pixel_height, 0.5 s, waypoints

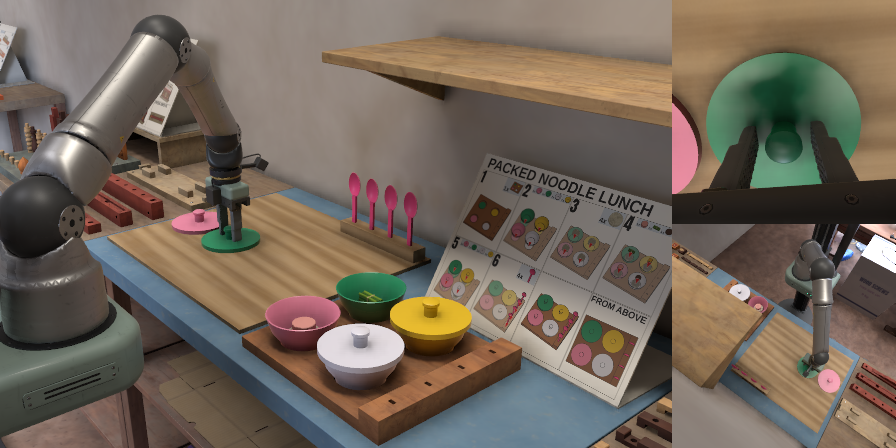R -246 618 1566, 0 100 0, 62 0 -78, 44. Base. Camera 650, -1 36 93, 100 2 0

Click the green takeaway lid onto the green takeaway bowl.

R230231031500500500456 B500500500
